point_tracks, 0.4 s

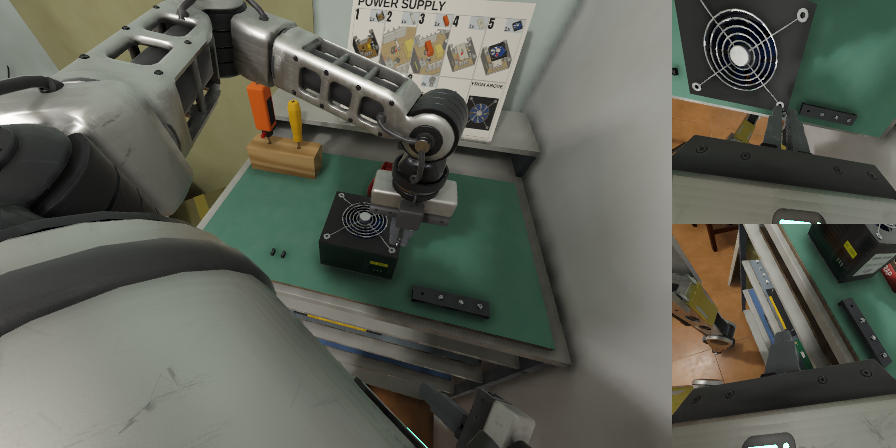R 142 259 404, -43 -11 89, 45 -88 12, 0. L 109 23 454, 1 63 78, 97 19 -16, 8. Base. Head 44 51. Camera 506, 0 -63 -78
0: (508.4, 465.8, 0.296)
1: (425.4, 399.2, 0.402)
2: (430.8, 386.6, 0.405)
10: (414.3, 184.4, 0.361)
11: (406.6, 237.8, 0.452)
12: (390.2, 234.6, 0.457)
base: (0.000, 0.000, 0.000)
head: (0.766, 0.889)

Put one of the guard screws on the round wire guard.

0: (508.6, 465.9, 0.296)
1: (425.5, 399.3, 0.402)
2: (431.0, 386.7, 0.405)
10: (409.7, 184.4, 0.366)
11: (400.4, 236.6, 0.458)
12: (388.9, 234.4, 0.462)
head: (0.764, 0.888)
